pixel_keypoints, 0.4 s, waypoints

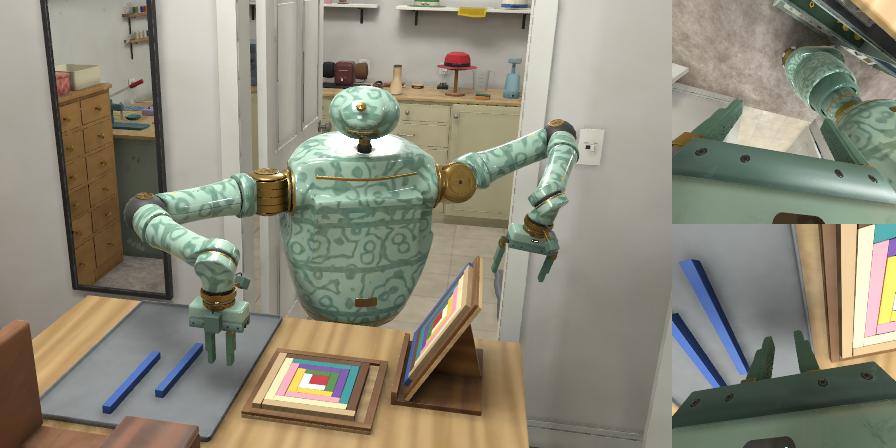R -232 270 1448, -2 94 33, 98 9 -20, 28. L 454 119 1783, -21 84 49, -98 -20 -7, 110. Base. Camera 806, 2 -94 -33

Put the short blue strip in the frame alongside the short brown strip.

R341617515333693515354697515 L697509500 B500500500
